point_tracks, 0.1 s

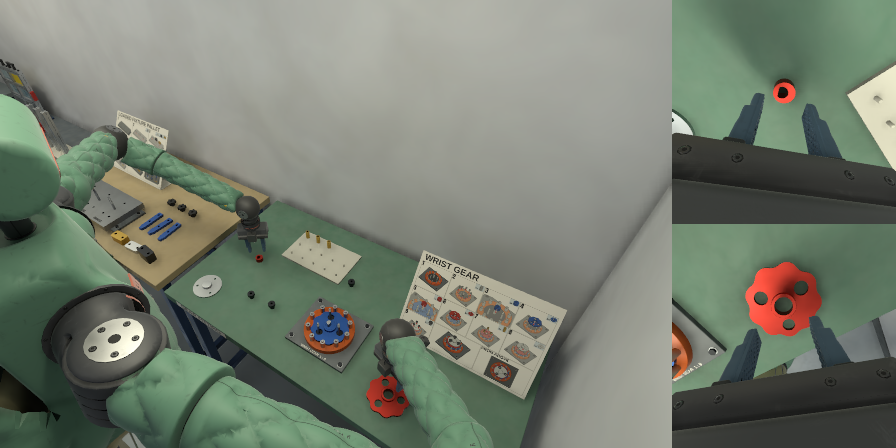R 154 428 1081, 3 74 67, 59 53 -61, 56. L -313 97 1538, 3 74 67, 100 -6 3, 44. Base. Camera 1159, -3 -74 -67
0: (393.8, 354.6, 1.001)
1: (381.6, 366.6, 1.104)
2: (400.0, 387.7, 1.058)
10: (250.8, 225.0, 1.458)
11: (264.2, 246.9, 1.539)
12: (247.8, 248.0, 1.538)
base: (0.000, 0.000, 0.000)

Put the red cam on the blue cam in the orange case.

0: (392.0, 359.9, 1.015)
1: (380.1, 371.2, 1.119)
2: (398.1, 392.2, 1.073)
10: (251.3, 226.1, 1.462)
11: (264.6, 247.9, 1.543)
12: (248.3, 249.0, 1.541)
